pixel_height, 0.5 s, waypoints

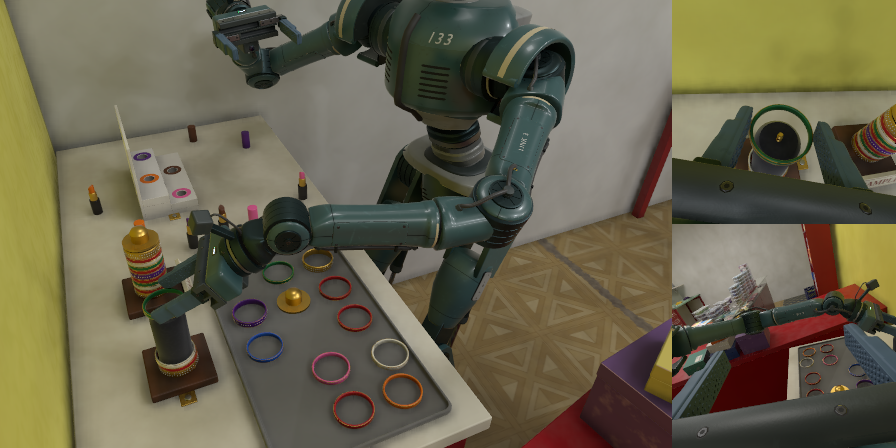R -124 321 982, 48 7 -88, -88 8 -47, 110. L -240 548 578, -84 53 -10, -12 0 99, 59. Base. Camera 703, 0 59 81, 100 0 0

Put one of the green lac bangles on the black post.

R264043382 L170319110500500500497
